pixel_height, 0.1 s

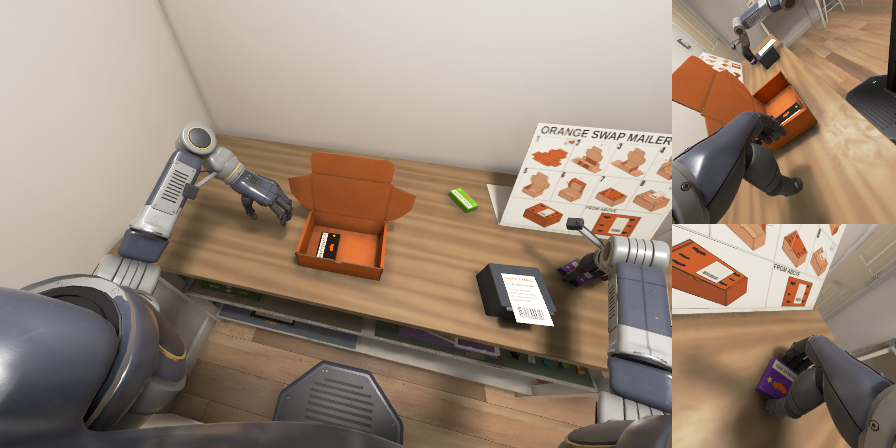R 659 599 291, 2 100 1, 90 -2 44, 54, tips 15 8 125, 21 77 126, 4 77 126, -13 76 122, -27 76 109. L -179 500 397, 3 100 -1, -98 3 21, 70, tips 15 -4 124, 21 -89 125, 3 -90 126, -13 -90 122, -27 -90 109. Base. Head 12 53. Camera 615, 0 80 60, 100 0 0

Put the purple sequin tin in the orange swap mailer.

R577271014500500500485t500515499i500496499m500498499r500499500l500499500 L268217115500500500501t500500500i500500500m500500500r500500500l500499499
